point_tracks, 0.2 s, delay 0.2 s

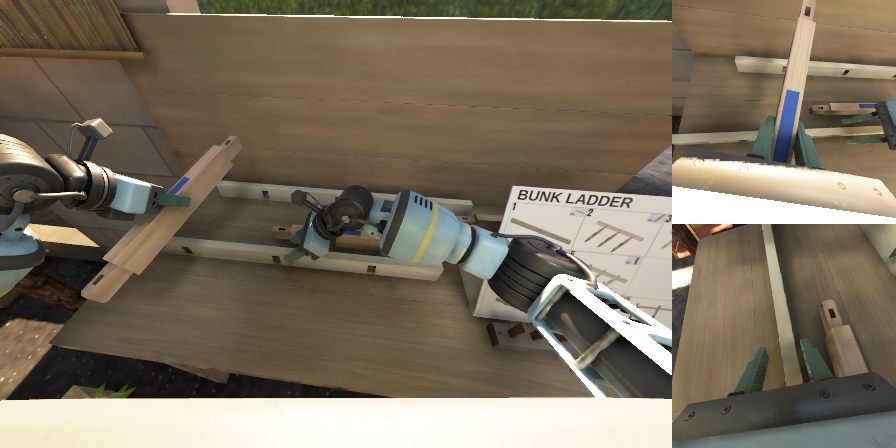R -107 60 557, -67 44 59, 11 -73 67, 46. L -322 -50 453, 23 3 97, 94 26 -23, 26. Base. Head 0 48. Camera 532, 0 -67 -74
0: (322.8, 226.3, 0.486)
1: (288.6, 258.4, 0.535)
2: (294.9, 237.0, 0.579)
10: (101.4, 187.6, 0.336)
11: (184.3, 201.1, 0.447)
12: (166.8, 195.8, 0.458)
base: (0.000, 0.000, 0.000)
head: (-0.002, 0.839)

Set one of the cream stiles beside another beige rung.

0: (317.4, 235.9, 0.518)
1: (285.2, 264.8, 0.567)
2: (291.6, 244.0, 0.611)
10: (100.9, 187.3, 0.335)
11: (179.1, 199.3, 0.450)
12: (171.4, 197.0, 0.454)
head: (-0.003, 0.839)
